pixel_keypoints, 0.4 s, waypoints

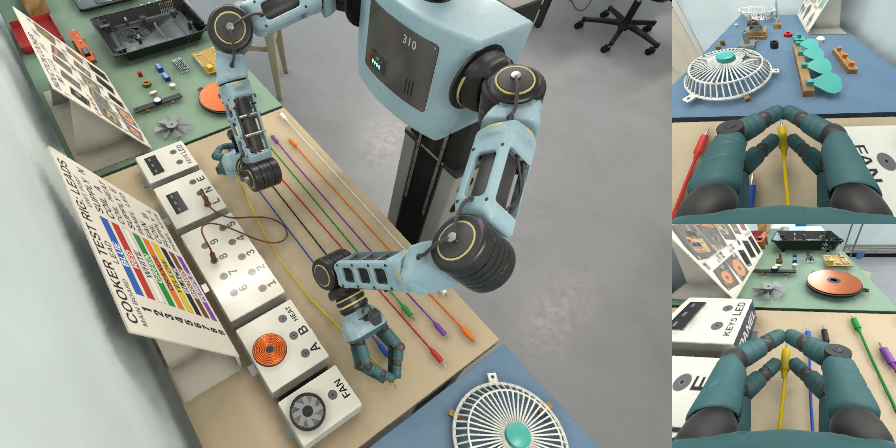R -292 -183 1182, -57 -32 75, 79 -47 40, 0, tips 19 -5 131, 19 7 131, -19 13 131, -19 -11 131. L 99 282 850, 46 88 -11, -85 40 -35, 0, tips 18 5 131, 19 -7 131, -19 -13 132, -19 11 132. Base. Camera 912, 4 -60 -80

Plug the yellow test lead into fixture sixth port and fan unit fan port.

R464361526438352523446347525t500503499i500495498m500491497r500508497 L587561540612645541619638540t500497499i500505498m500508497r500492497 B500500500
